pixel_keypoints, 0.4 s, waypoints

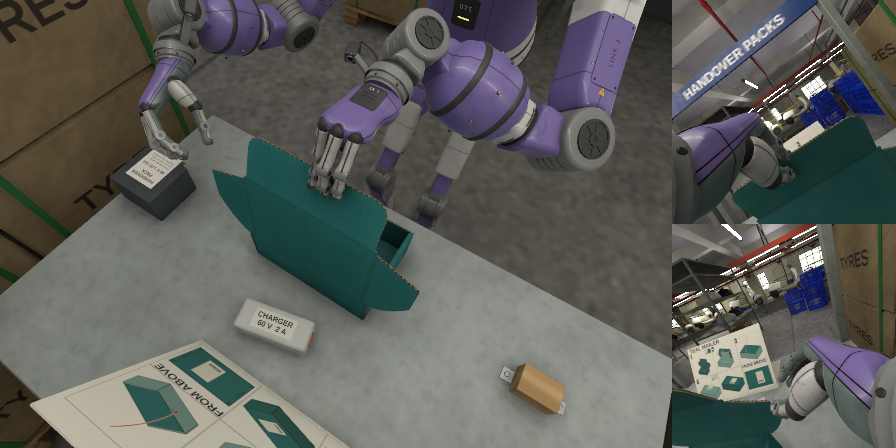R -231 -130 598, 53 82 19, -75 56 -35, 28, tips 15 25 125, 21 68 125, 4 69 125, -12 69 121. L -19 -54 484, -35 84 41, 42 -26 87, 0, tips 16 -35 125, 25 -48 125, 5 -49 125, -13 -50 121. Base. Camera 702, 2 -51 -86

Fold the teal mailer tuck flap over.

R311280500368370499345389501t500500500i500500500m500500500r500500500 L535310623496432546492428544t502474490i494513494m499506497r501503498 B500500500
